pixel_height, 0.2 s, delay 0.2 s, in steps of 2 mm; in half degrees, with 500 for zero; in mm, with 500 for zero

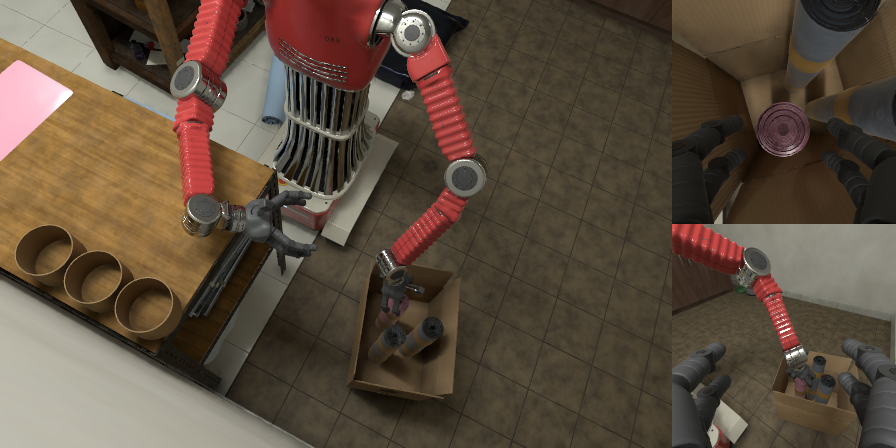R -2 1003 437, 92 37 11, 12 0 -99, 111, tips 18 -63 146, 18 64 147, -18 64 146, -18 -64 147. L 300 1476 394, 26 95 -15, -46 -1 -89, 80, tips 18 49 146, 18 -47 146, -18 -48 147, -18 48 146. Camera 1851, 6 91 40, 100 -7 0

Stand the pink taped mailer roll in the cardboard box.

R305223424500500500501t500500500i500500500m500500500r500500500 L400287238501500500531t500516500i500483500m500484500r500516500
